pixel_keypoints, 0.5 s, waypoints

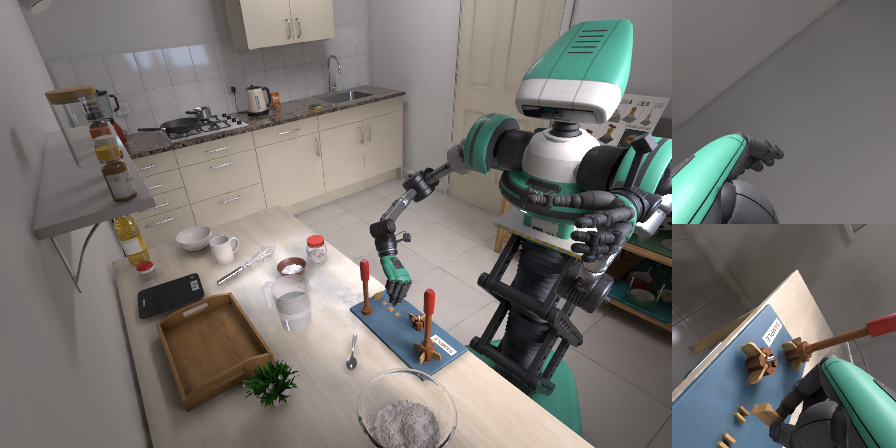R 177 233 1144, -19 94 29, 56 35 -75, 0, tips 15 41 125, 16 56 126, 7 43 69, -10 41 61, -22 40 55. L 313 -16 530, -100 -1 -4, -3 -37 93, 96, tips 15 12 123, 21 -106 124, 4 -106 125, -13 -107 122, -28 -104 102. Base. Camera 855, -8 -87 -49

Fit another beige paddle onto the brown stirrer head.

R582578453570632449576637448t501505499i501494498m500500501r500500500l500499501 L800483500 B500500500
